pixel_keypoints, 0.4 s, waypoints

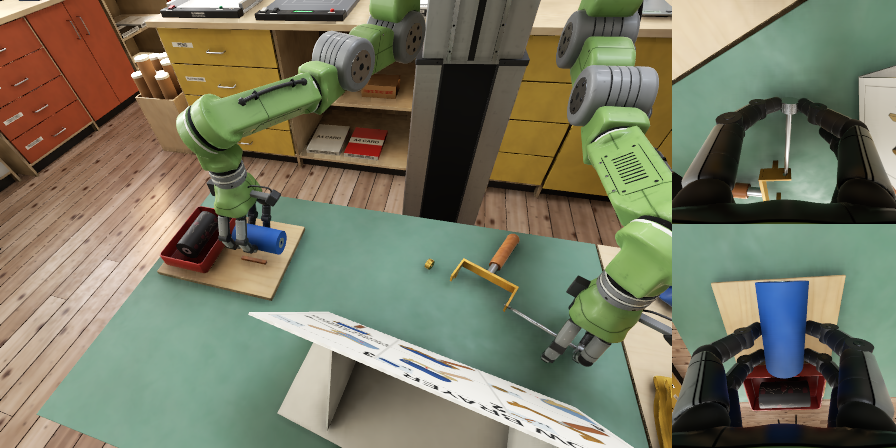R -174 21 703, 7 68 73, -31 71 -63, 42, tips 18 -29 146, 18 29 146, -18 29 146, -18 -29 146. L 392 191 561, 8 68 73, -69 57 -45, 15, tips 18 21 146, 18 -9 146, -18 -64 146, -18 53 146. Base. Camera 603, -8 -68 -73

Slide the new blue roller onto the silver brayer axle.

R445464432463517435451544448t500531488i500459481m500459482r500541481 L772616500732677506737664494t500477491i500533480m500500500r500500500 B500500500
